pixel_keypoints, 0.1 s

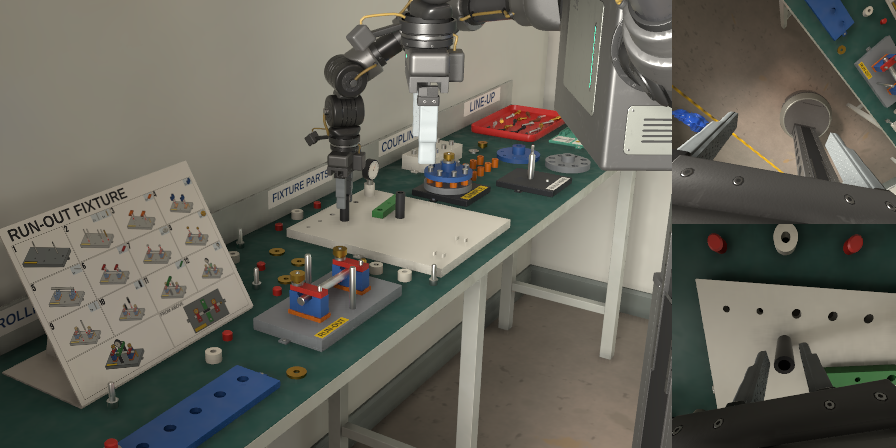R 19 -54 2136, 0 93 36, 29 -35 89, 38. L 111 -106 1194, 0 93 37, 2 -37 93, 110. Base. Camera 781, 0 -93 -37

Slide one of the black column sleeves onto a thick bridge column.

R507387500506465508509461492 B500500500
